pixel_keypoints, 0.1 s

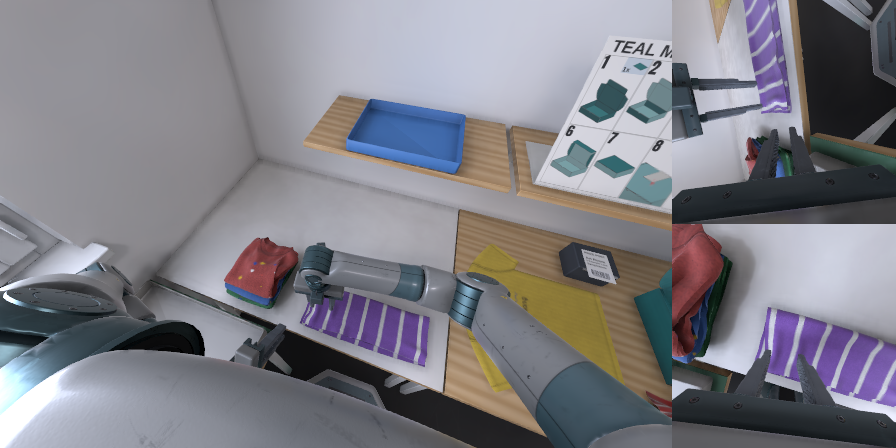R -43 248 759, 0 61 79, 99 14 -10, 48. L -160 310 698, 31 -20 93, -20 94 27, 20. Base. Head 18 52. Camera 1599, 0 -61 -79

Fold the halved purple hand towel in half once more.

R489594493479615492500619494 L417706500 B500500500
